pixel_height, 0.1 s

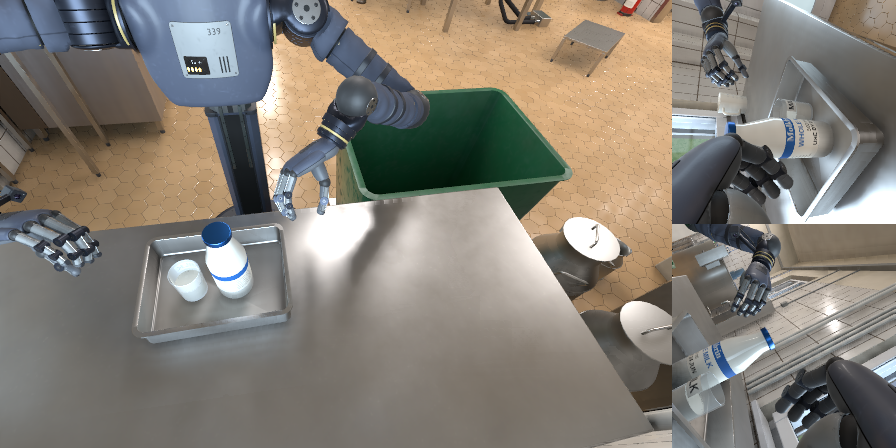R -394 501 275, 65 64 -40, 75 -62 22, 41, tips 16 19 124, 21 74 125, 4 75 125, -12 75 121, -28 78 109. L -27 493 396, 11 81 -58, 98 0 19, 40, tips 15 -19 124, 21 -74 125, 3 -74 125, -13 -75 121, -28 -77 109. Camera 651, 5 80 59, 100 -6 0

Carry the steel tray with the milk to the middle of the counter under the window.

R070257161502500495500t501500500i500500500m500500499r500500500l500500500 L311202170501500500499t500500500i500500500m500500500r500500500l500500500
